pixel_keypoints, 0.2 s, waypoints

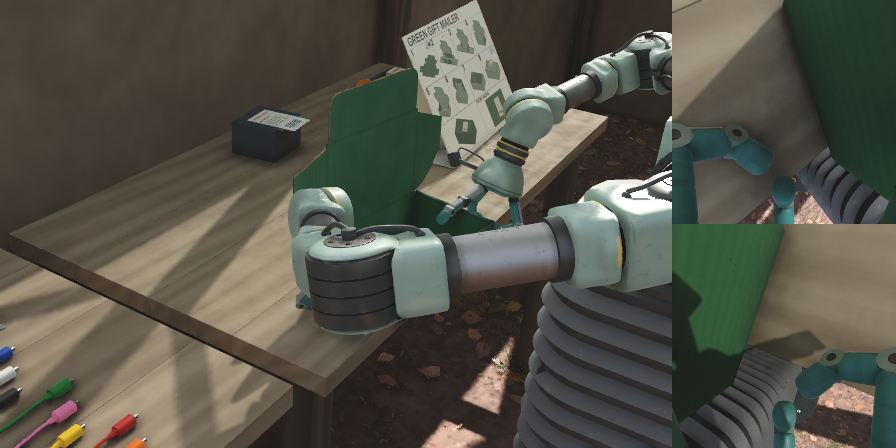R 253 21 1553, -37 91 19, 68 12 73, 85, tips 0 -113 125, 17 10 108, -17 10 108. L 21 140 1313, 18 63 76, 49 -72 48, 82, tips 0 110 127, 16 -9 108, -16 -10 108. Base. Camera 1539, 5 -88 -48

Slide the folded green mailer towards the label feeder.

R655421510615507512645515509t500506506i500499500m500500500 L497561510523595509494667509t500493505i500500500m500500500 B500500500
